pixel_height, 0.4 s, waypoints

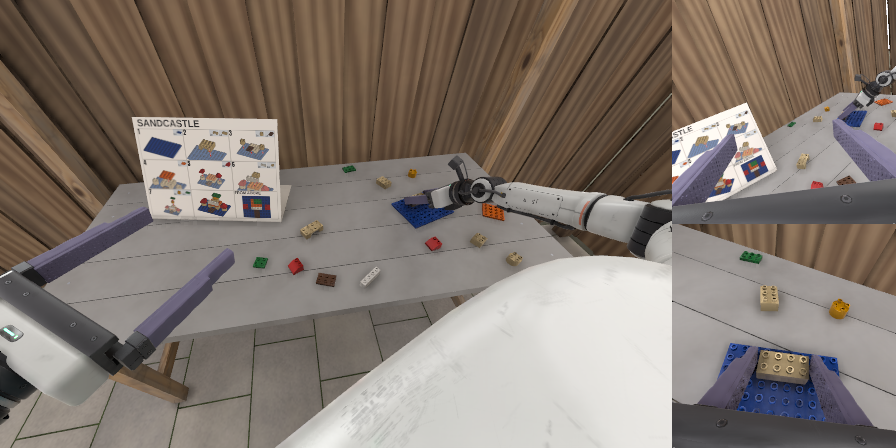R 274 532 645, -35 64 68, 89 0 46, 69. L -202 245 211, 39 14 91, 90 14 -41, 128. Base. Camera 560, 0 72 70, 100 0 0

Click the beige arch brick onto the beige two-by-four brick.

R416191048 L180238315
